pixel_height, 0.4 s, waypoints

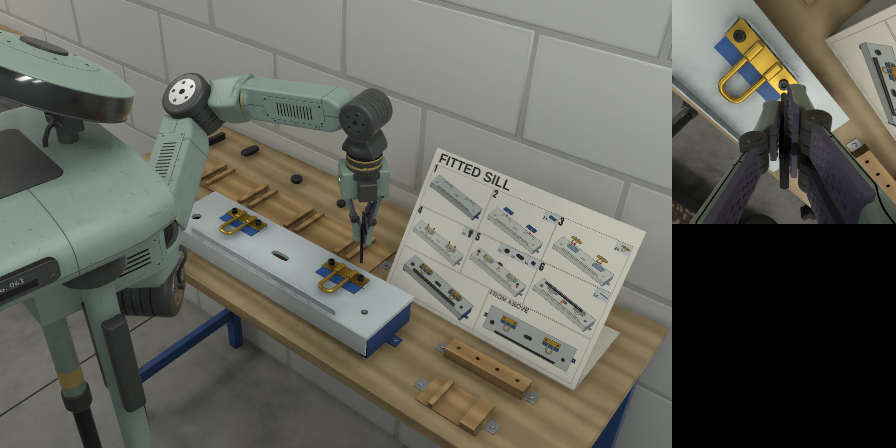R 52 797 1080, 0 100 3, 99 0 14, 5. Base. Camera 976, 0 59 81, 100 -1 0

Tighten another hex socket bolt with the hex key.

R360238164500500500495 B500500500
